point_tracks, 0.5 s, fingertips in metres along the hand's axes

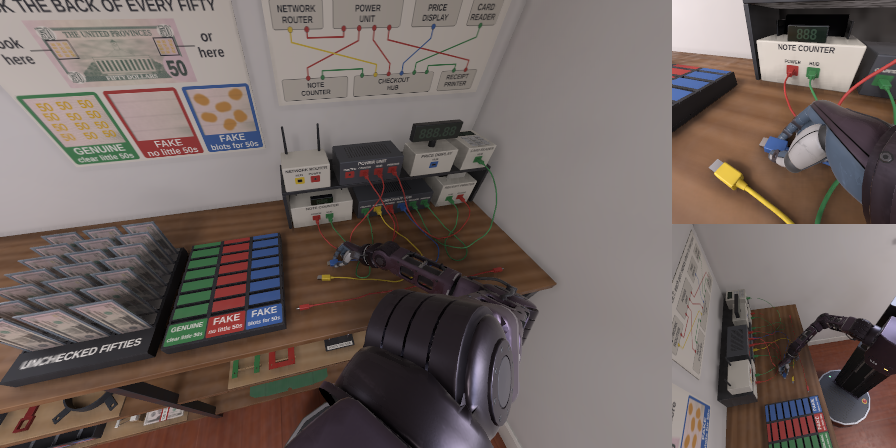R 1 124 741, -63 63 46, -19 -69 70, 6, tips 14 25 104, 13 53 105, 6 37 55, -8 34 50, -18 34 45. Base. Head -52 45. Camera 623, 0 -71 -71
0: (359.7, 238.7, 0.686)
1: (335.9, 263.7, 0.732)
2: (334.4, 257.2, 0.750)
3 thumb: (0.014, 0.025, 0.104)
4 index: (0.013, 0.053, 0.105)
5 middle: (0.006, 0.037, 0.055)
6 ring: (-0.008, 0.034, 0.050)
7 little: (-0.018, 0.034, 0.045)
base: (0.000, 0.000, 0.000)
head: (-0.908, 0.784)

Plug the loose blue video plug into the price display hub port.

0: (357.4, 239.7, 0.630)
1: (331.2, 264.4, 0.682)
2: (330.5, 259.1, 0.696)
3 thumb: (0.015, 0.041, 0.099)
4 index: (0.016, 0.038, 0.100)
5 middle: (0.006, 0.038, 0.053)
6 ring: (-0.008, 0.035, 0.048)
7 little: (-0.018, 0.035, 0.043)
head: (-0.906, 0.784)
